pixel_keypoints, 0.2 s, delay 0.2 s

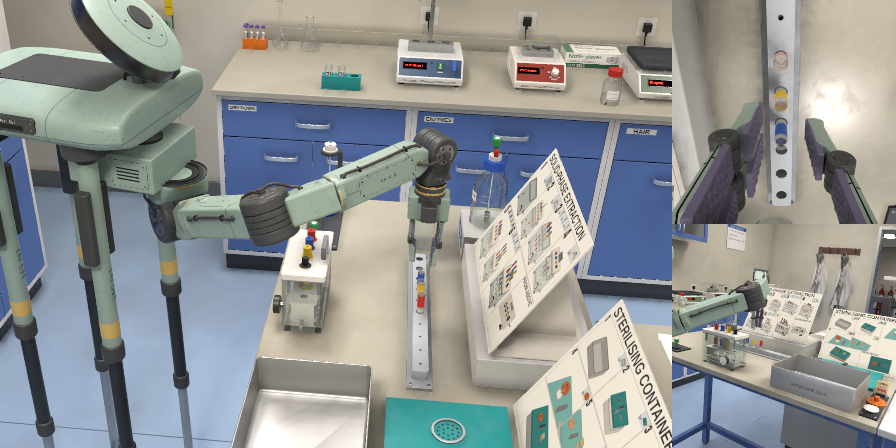R 188 63 1676, -4 87 49, -100 -8 6, 32. Base. Camera 1026, 3 -87 -49

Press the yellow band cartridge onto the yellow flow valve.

R590493512598565512573563512 B500500500
